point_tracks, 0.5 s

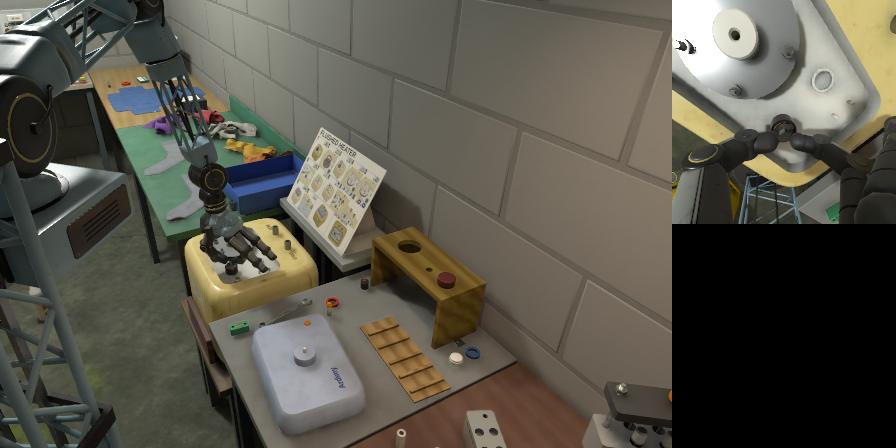R -309 112 1437, 10 87 49, 95 6 -31, 14, tips 0 -19 158, 30 125 157, 0 18 161, -30 125 157. Camera 878, 0 -85 -52
0: (220.0, 225.7, 1.379)
1: (223.9, 260.7, 1.443)
2: (234.0, 261.8, 1.432)
3: (0.000, -0.019, 0.158)
4: (0.030, 0.125, 0.157)
5: (0.000, 0.018, 0.161)
6: (-0.030, 0.125, 0.157)

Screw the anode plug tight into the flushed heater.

0: (219.8, 226.1, 1.378)
1: (225.3, 261.1, 1.441)
2: (232.4, 261.8, 1.434)
3: (0.000, -0.013, 0.158)
4: (0.030, 0.124, 0.157)
5: (0.000, 0.016, 0.160)
